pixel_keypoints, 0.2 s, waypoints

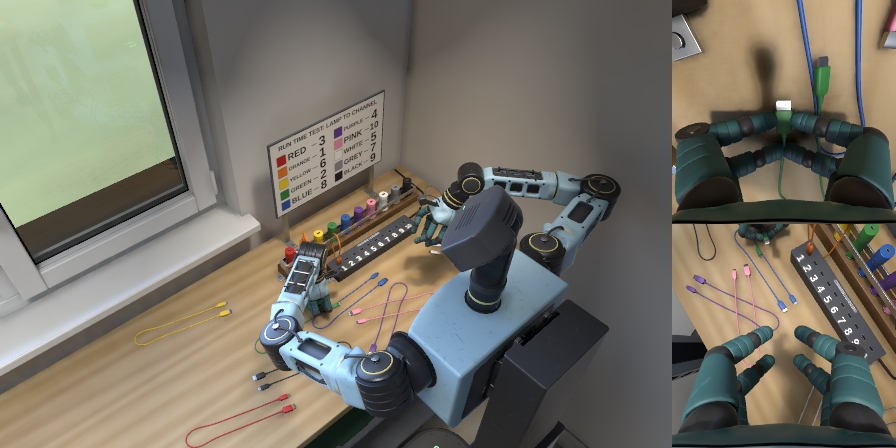R 238 34 1552, -48 68 56, -16 -69 71, 21, tips 19 -19 131, 19 19 131, -19 18 131, -19 -19 131. L -58 239 1612, 1 72 70, 42 63 -65, 10, tips 19 13 108, 19 -13 108, -19 -7 109, -19 7 109. Base. Camera 1294, -2 -71 -70

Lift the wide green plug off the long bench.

R610472499586526498582507502i500500500m500500500 L477574489480619491477611487t500499499i500503498m500505497r500495497 B500500500
